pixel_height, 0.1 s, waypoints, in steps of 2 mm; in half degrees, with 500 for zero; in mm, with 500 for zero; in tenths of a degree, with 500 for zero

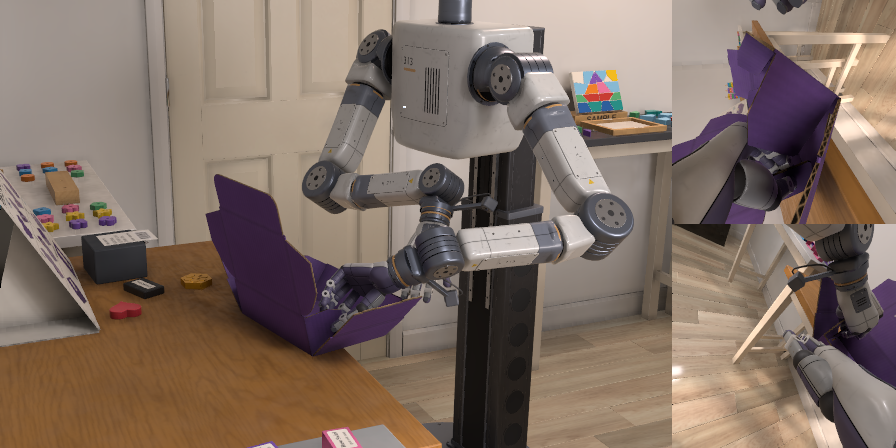R 188 647 1702, -1 100 -4, -34 -4 -94, 30, tips 55 104 75, 27 144 97, 4 154 102, -17 142 101, -40 123 85. L -2 623 1499, -68 63 -38, 49 0 -87, 0, tips 16 -39 124, 23 -51 125, 4 -51 125, -13 -50 122, -28 -49 109. Base. Camera 1493, 0 28 96, 100 0 0

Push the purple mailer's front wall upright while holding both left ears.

R428309410498499502499t501500500i501501499m500499500r500501498l500500500 L333323434500499500501t503469484i497517492m501508495r501506497l500499500 B500500500
